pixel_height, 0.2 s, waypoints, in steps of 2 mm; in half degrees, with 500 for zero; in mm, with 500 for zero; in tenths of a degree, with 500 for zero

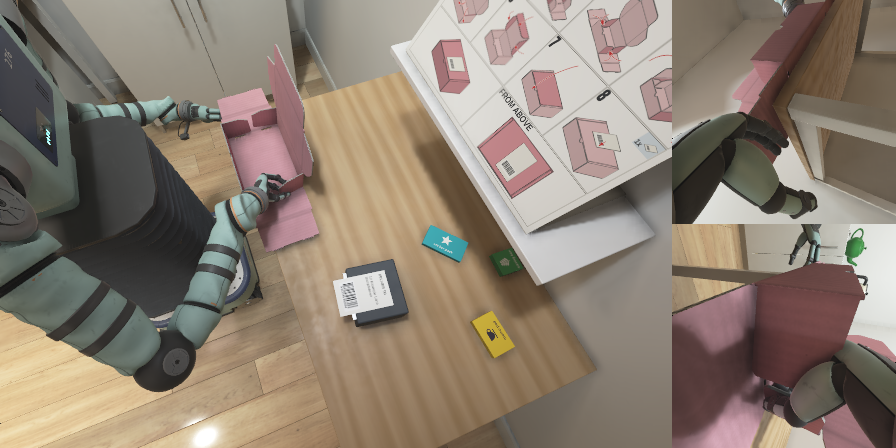R -127 745 409, 68 68 27, -37 0 93, 0, tips 13 26 103, 17 35 103, 3 38 103. L -337 831 713, 89 43 19, -46 76 46, 56, tips 13 -5 104, 17 -73 105, 4 -74 105. Base. Camera 1506, 1 92 39, 100 -1 0

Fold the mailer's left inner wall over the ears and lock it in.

R285189379501500498500t503521492i499487493m500496498 L229107356501500500499t500500500i500500500m500500500 B500501500
